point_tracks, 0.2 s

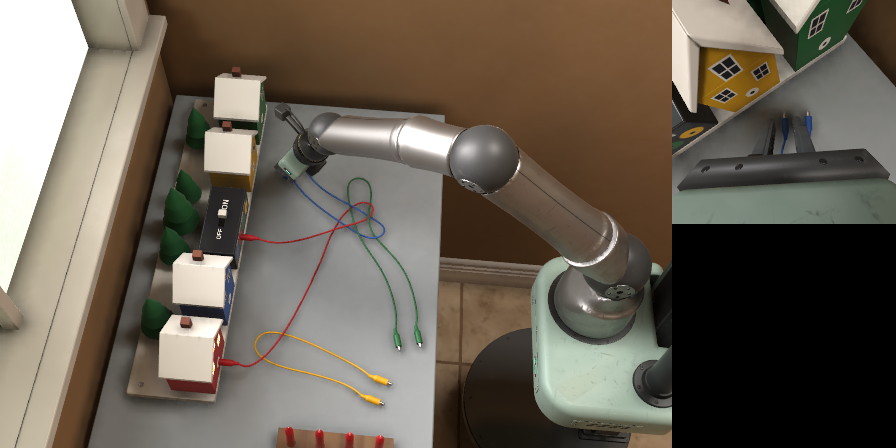R -102 -118 1700, -40 20 89, 58 -70 42, 25. Camera 1441, 0 -51 -86
0: (306.9, 148.8, 1.593)
1: (278.4, 172.7, 1.691)
2: (291.7, 158.1, 1.710)

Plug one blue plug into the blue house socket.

0: (306.9, 149.4, 1.595)
1: (278.6, 173.2, 1.693)
2: (292.0, 158.6, 1.711)
